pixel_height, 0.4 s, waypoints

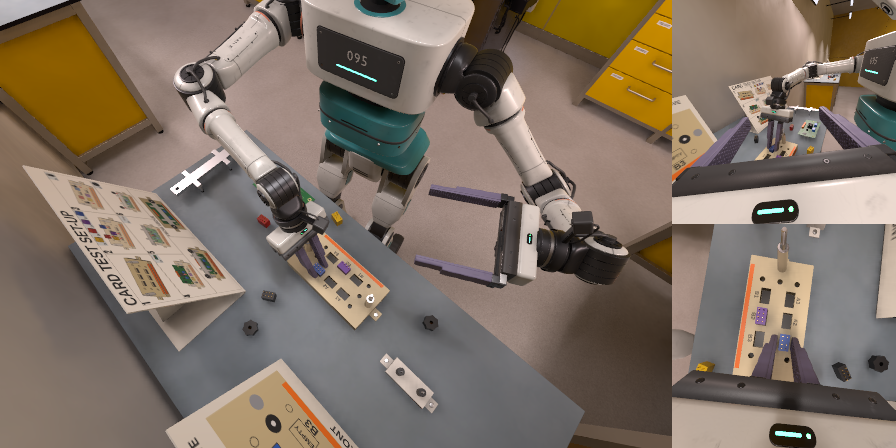R -38 709 261, 25 93 -26, -70 -1 -72, 25. L 169 472 254, -95 11 30, 29 -10 95, 128. Base. Camera 754, 1 88 47, 100 -1 0

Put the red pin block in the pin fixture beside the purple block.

R317266049500500500502 L428224282 B500500500
